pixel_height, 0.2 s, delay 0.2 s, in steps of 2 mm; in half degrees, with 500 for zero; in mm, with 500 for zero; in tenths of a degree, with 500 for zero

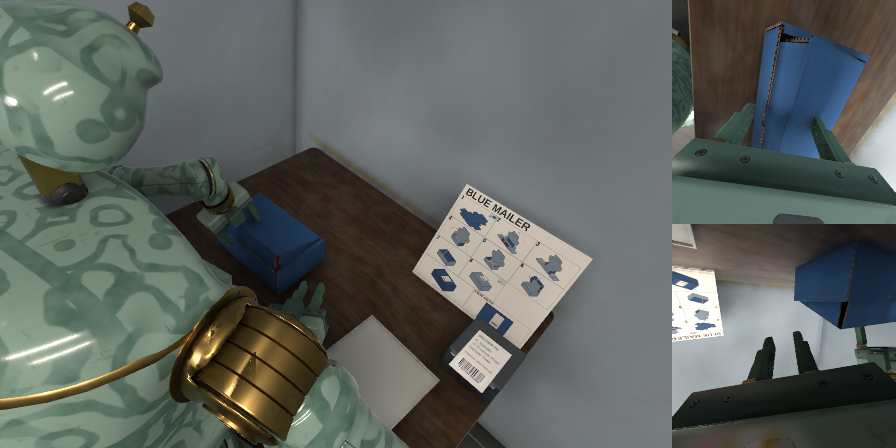R 4 678 485, 28 16 95, -94 24 24, 26. L -169 701 665, 24 93 27, 63 -36 69, 78. Base. Camera 1532, 6 71 71, 100 -8 0

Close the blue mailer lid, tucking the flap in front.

R357330425469503446500 L236238404483500515499 B500500500
